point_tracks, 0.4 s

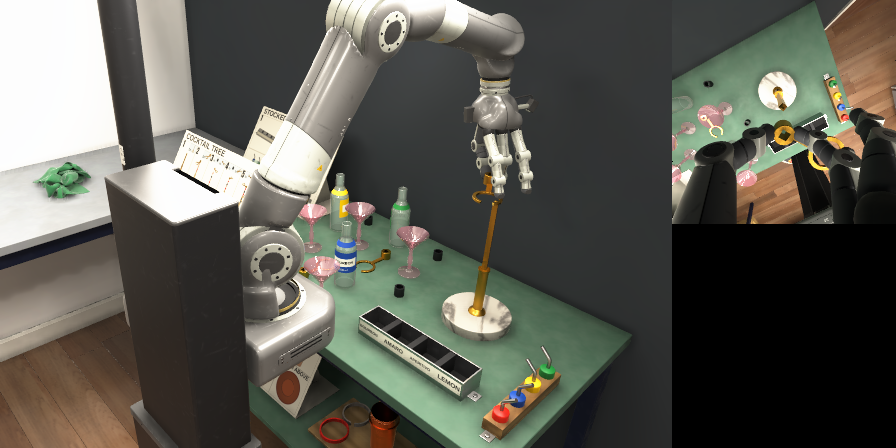R 339 -112 1261, 7 91 41, 23 39 -89, 21, tips 0 -23 175, 30 94 176, 0 21 178, -30 94 176. Base. Camera 879, 3 -88 -47
0: (492.5, 117.8, 1.211)
1: (485.8, 169.0, 1.279)
2: (494.7, 174.8, 1.242)
3: (0.000, -0.023, 0.175)
4: (0.030, 0.094, 0.176)
5: (0.000, 0.021, 0.178)
6: (-0.030, 0.094, 0.176)
base: (0.000, 0.000, 0.000)

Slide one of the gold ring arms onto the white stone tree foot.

0: (493.4, 126.6, 1.222)
1: (489.0, 178.1, 1.283)
2: (493.4, 181.9, 1.258)
3: (0.000, 0.006, 0.161)
5: (0.000, -0.024, 0.153)
